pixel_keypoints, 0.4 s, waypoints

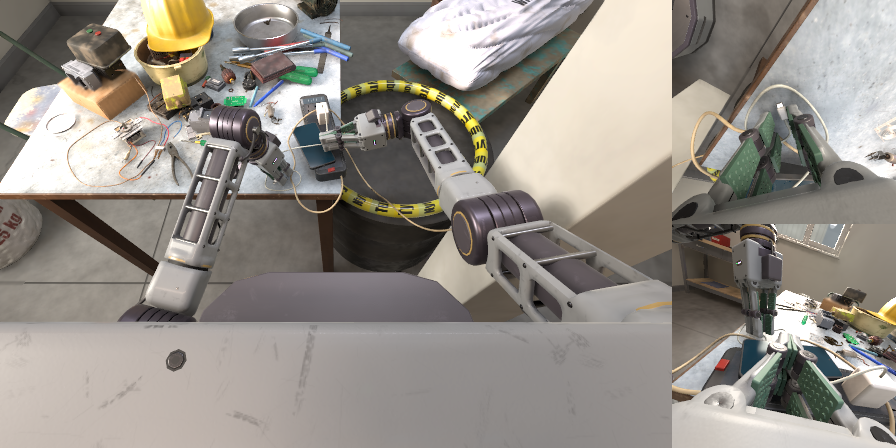R -22 -215 807, -97 20 15, -10 -88 47, 0. L -148 -136 814, 19 22 96, -82 -50 28, 20. Camera 1412, 0 -48 -88

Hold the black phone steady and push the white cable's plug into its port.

R535367513491389517490380517 L429383509442418501447423508
